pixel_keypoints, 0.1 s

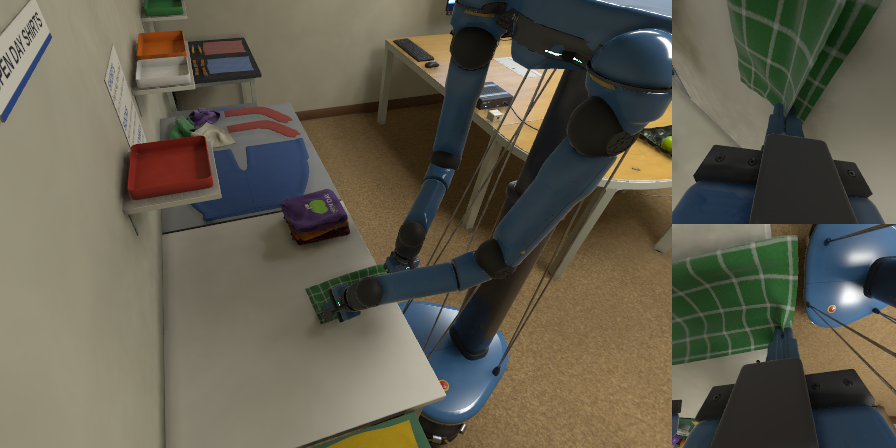R 189 196 1263, -12 75 65, 90 -19 38, 2. L -26 256 1181, -51 36 78, 37 91 -18, 6. Base. Camera 1023, 3 -73 -68

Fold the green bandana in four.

R568557496556593500560592498 L513617501492632502490625500 B500500500
